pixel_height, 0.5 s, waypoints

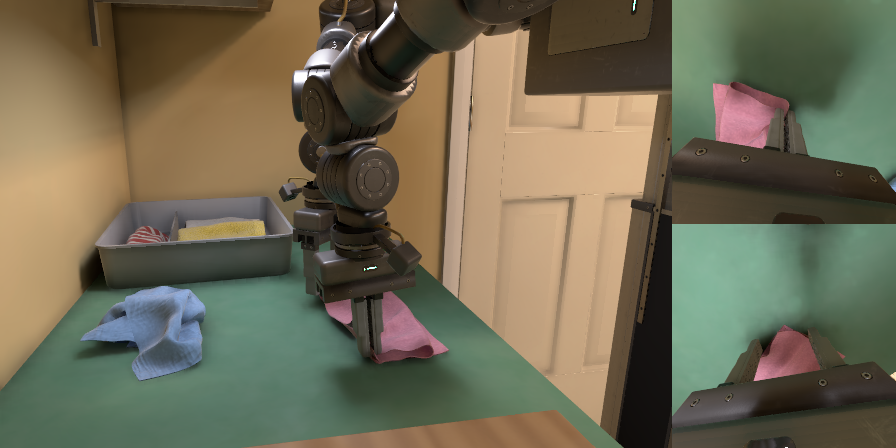R -17 272 741, 0 100 0, 49 0 87, 65. L 41 285 547, 9 100 2, -96 9 -26, 4. Base. Camera 301, 0 24 97, 100 0 0

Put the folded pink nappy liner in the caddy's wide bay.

R324287014500500500499 L368343016500500500502 B500500500
